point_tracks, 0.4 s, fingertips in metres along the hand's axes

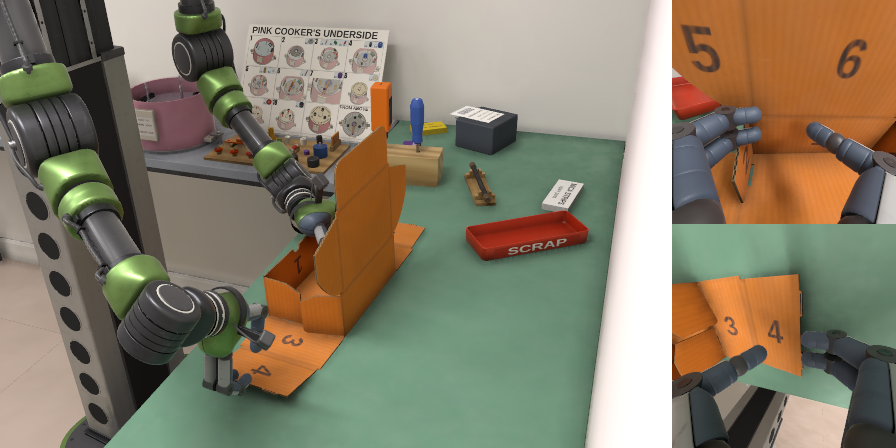R -125 205 1001, 23 64 73, -40 75 -53, 33, tips 0 -26 130, 12 25 130, -12 24 131. L 61 24 1208, 84 33 -42, -53 44 -72, 44, tips 0 31 129, 12 -30 131, -12 -30 131. Base. Camera 696, -5 -88 -48
0: (219.7, 319.3, 0.913)
1: (257.3, 348.6, 1.015)
2: (240.2, 379.8, 0.987)
3 thumb: (0.000, -0.026, 0.130)
4 index: (0.012, 0.025, 0.130)
5 middle: (-0.012, 0.024, 0.131)
10: (312.7, 214.6, 1.258)
11: (360.4, 245.4, 1.185)
12: (378.4, 228.8, 1.231)
13 thumb: (0.000, 0.031, 0.129)
14 index: (0.012, -0.030, 0.131)
15 middle: (-0.012, -0.030, 0.131)
base: (0.000, 0.000, 0.000)

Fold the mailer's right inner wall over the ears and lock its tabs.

0: (226.7, 322.7, 0.927)
1: (260.5, 357.4, 1.025)
2: (242.8, 387.1, 0.993)
4 index: (0.012, 0.025, 0.131)
10: (313.3, 221.9, 1.269)
11: (360.1, 250.6, 1.192)
12: (378.5, 234.3, 1.238)
14 index: (0.012, -0.029, 0.131)
